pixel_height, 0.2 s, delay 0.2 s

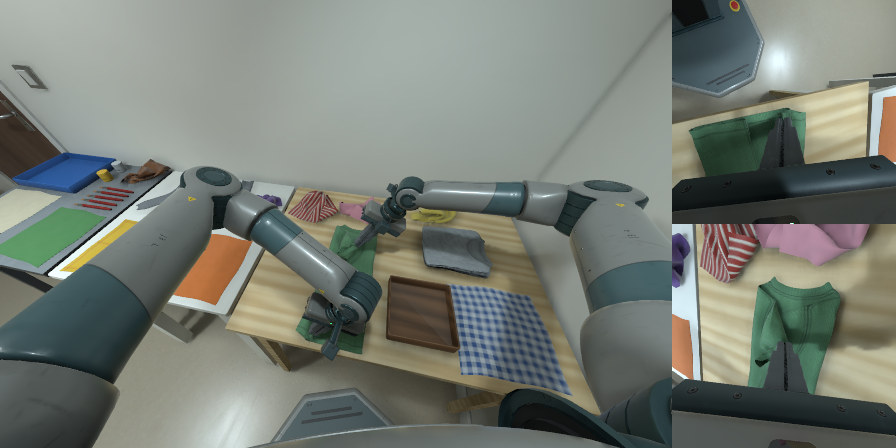R 79 602 479, -44 89 9, 87 45 -18, 2. L -56 626 203, -37 92 8, -91 -38 19, 2. Base. Camera 661, 0 73 68, 100 0 0

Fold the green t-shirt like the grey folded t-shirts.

R361246033502500506501 L315329028501500505501
